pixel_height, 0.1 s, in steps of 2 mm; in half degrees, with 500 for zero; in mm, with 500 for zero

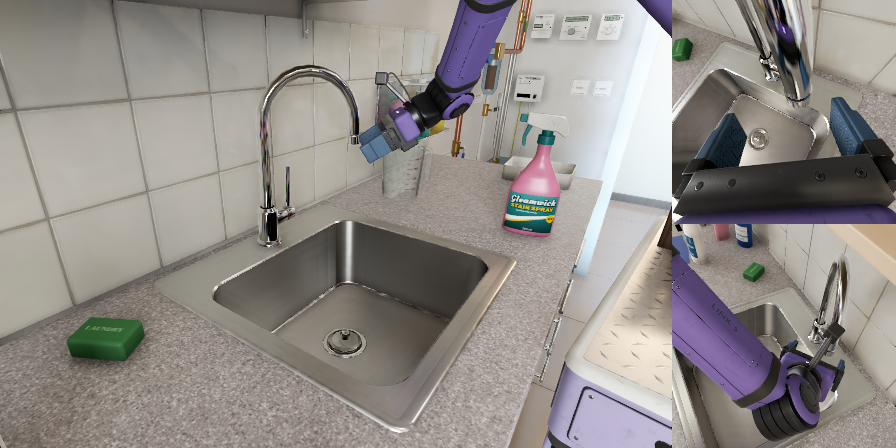R 68 184 818, -83 55 0, 1 1 100, 94. Camera 1298, 0 40 91, 100 -1 0

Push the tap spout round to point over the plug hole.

R358135568500497501500
